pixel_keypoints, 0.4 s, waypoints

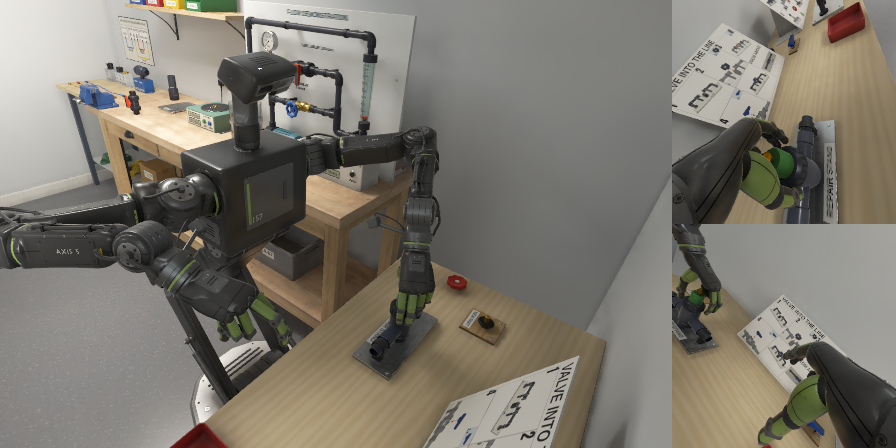R -136 183 633, 28 87 41, 92 -12 -38, 96, tips 15 -12 123, 24 105 124, 6 106 125, -10 40 66, -21 39 59. L 153 192 883, -6 85 52, 10 -51 85, 65, tips 15 -7 124, 24 -86 125, 7 -86 125, -10 -40 66, -22 -39 59. Base. Camera 713, 5 -86 -51

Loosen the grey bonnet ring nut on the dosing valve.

R388576500t500500500i499500500m500500500r500500500l500500500 L573560500574610489556635512t500500500i500500500m500499500r500500500l500500500 B500500500
